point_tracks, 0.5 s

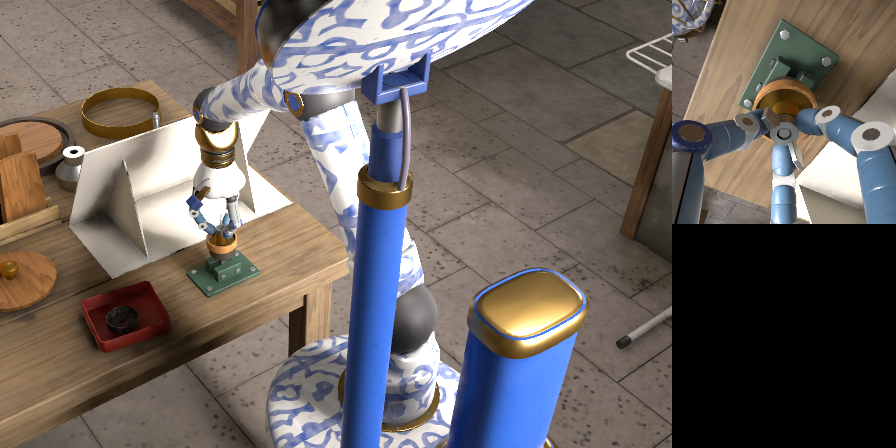R -211 5 1663, -4 79 62, -62 -51 61, 20, tips 0 -18 146, 16 9 147, -16 9 146. Base. Camera 1968, 4 -78 -62
0: (217.8, 172.3, 1.589)
1: (226.6, 231.1, 1.651)
2: (214.9, 220.1, 1.675)
3: (0.000, -0.018, 0.146)
4: (0.016, 0.009, 0.147)
5: (-0.016, 0.009, 0.146)
base: (0.000, 0.000, 0.000)

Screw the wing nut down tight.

0: (217.9, 172.4, 1.589)
1: (223.6, 228.4, 1.657)
2: (218.0, 222.8, 1.669)
3: (0.000, -0.004, 0.139)
4: (-0.003, -0.002, 0.135)
5: (0.002, -0.002, 0.136)
